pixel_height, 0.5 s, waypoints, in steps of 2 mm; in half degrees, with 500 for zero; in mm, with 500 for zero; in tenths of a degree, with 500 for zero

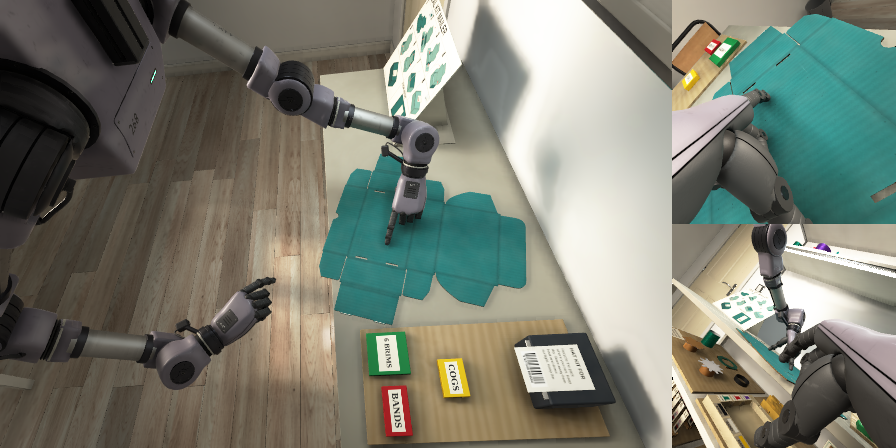R -226 745 286, 50 71 49, 51 -70 50, 52, tips 15 0 125, 25 92 126, 5 43 75, -11 40 66, -27 38 59. L 117 764 521, 3 99 12, 28 -12 95, 96, tips 17 31 114, 31 -145 95, 5 -44 74, -11 -40 66, -27 -37 60. Base. Camera 1559, -7 83 55, 100 8 0

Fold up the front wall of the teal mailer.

R268292393508502492501t500499500i500500500m500500500r500500500l500500500 L399217390501500500500t500496502i499506507m500500500r500500500l500500500 B500500500
